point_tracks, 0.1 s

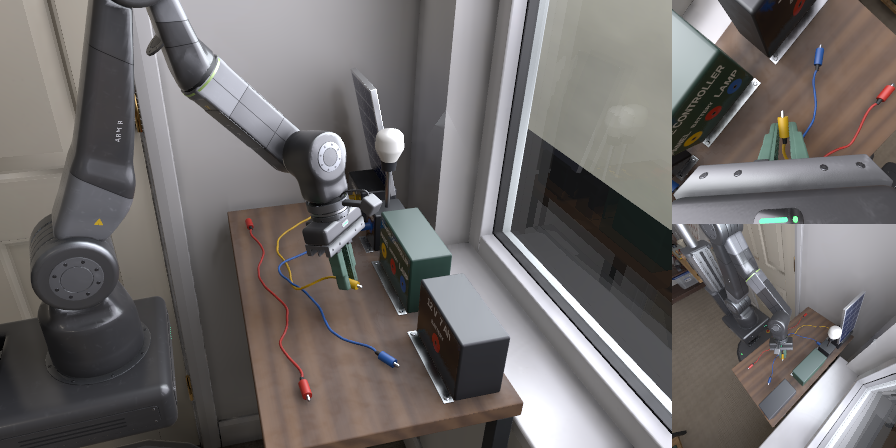R 19 94 992, 23 90 38, -52 44 -73, 13. Camera 1464, -1 -86 -51
0: (329.9, 214.4, 0.947)
1: (350.9, 273.2, 1.004)
2: (341.0, 283.2, 0.980)

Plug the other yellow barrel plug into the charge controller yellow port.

0: (328.0, 204.1, 0.978)
1: (347.3, 260.0, 1.040)
2: (344.7, 266.5, 1.023)
